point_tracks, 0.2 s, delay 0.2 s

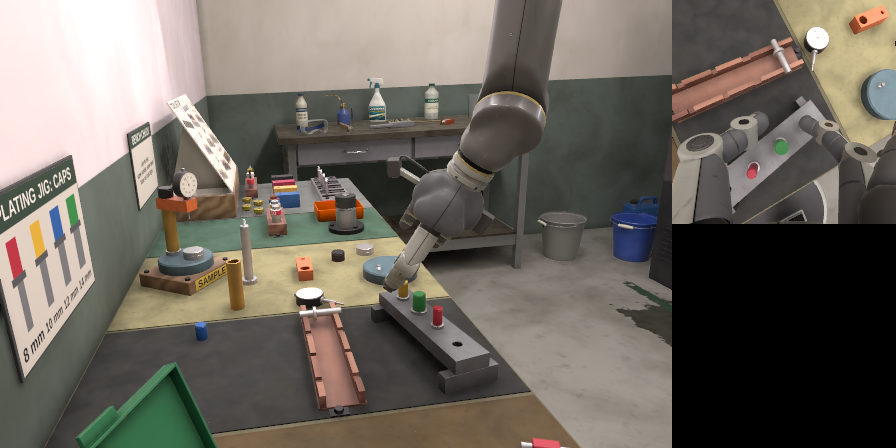R 99 69 805, -44 75 50, 34 -37 86, 36, tips 0 -31 176, 30 124 157, 0 29 178, -30 125 157. Camera 425, -4 -95 -30
0: (441.5, 208.5, 0.745)
1: (394.7, 276.4, 0.781)
2: (403.4, 260.0, 0.829)
3: (0.000, -0.031, 0.176)
4: (0.030, 0.124, 0.157)
5: (0.000, 0.029, 0.178)
6: (-0.030, 0.125, 0.157)

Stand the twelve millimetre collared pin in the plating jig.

0: (385.4, 203.7, 0.774)
1: (361.4, 280.0, 0.800)
2: (365.4, 262.5, 0.851)
3: (0.000, -0.032, 0.176)
4: (0.030, 0.125, 0.157)
